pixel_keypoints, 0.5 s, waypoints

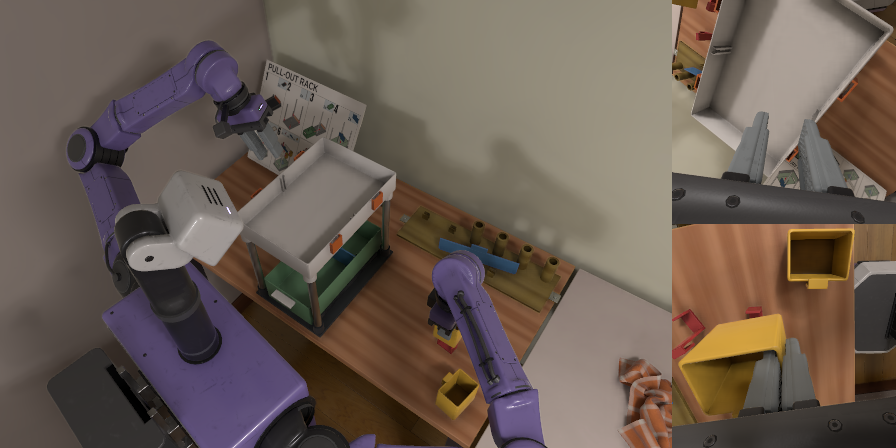R 232 222 1116, 6 63 78, -60 64 -47, 6. L -140 -152 1103, 41 63 66, -86 3 51, 30. Base. Camera 1186, -5 -63 -77

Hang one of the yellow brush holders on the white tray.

R537515436540566440534576443 L401322500 B500500500
